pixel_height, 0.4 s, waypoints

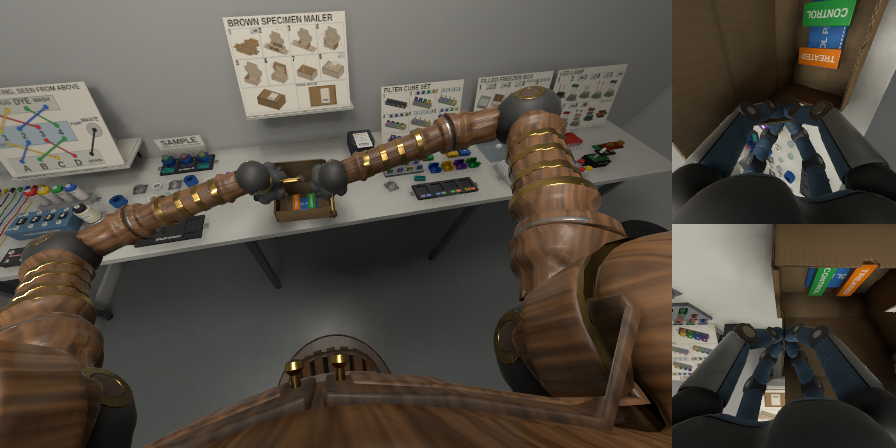R -31 615 610, -9 74 66, -77 -47 42, 4, tips 0 -12 178, 12 0 178, 0 11 179, -12 -1 179. L -230 612 586, -9 77 63, 78 45 -43, 5, tips 0 11 178, 11 0 178, -2 -13 178, -13 0 178. Base. Head -8 56. Camera 769, 0 83 56, 100 0 0

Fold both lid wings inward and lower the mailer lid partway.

R327190121532500504496t500509495i487495492m499487492r514505491 L275196123535500505495t500491495i487497492m506511493r513504493 B500500500
